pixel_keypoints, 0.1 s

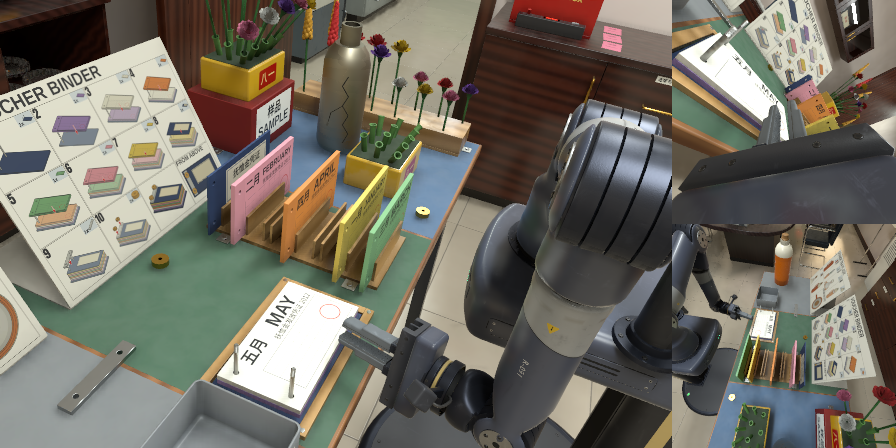R 21 146 757, -81 -38 45, 23 -91 -35, 13. Base. Camera 621, 11 -81 -58

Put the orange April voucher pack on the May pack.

R582703490510646512520610517 B500500500
